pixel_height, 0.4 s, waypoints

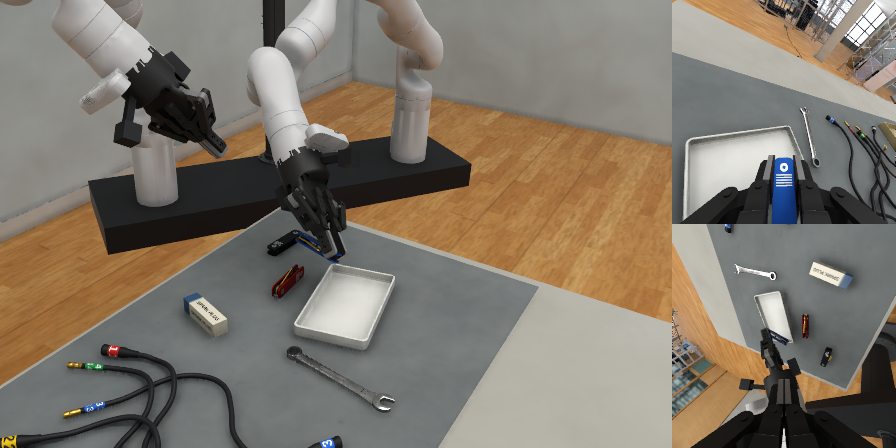R -163 350 867, 64 76 14, -71 51 49, 0. L 8 502 862, 36 58 -73, -58 -47 -67, 19. Camera 608, 1 48 88, 100 -3 0

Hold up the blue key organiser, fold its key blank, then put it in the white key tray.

R210141258500500500501 L351268078525529461481
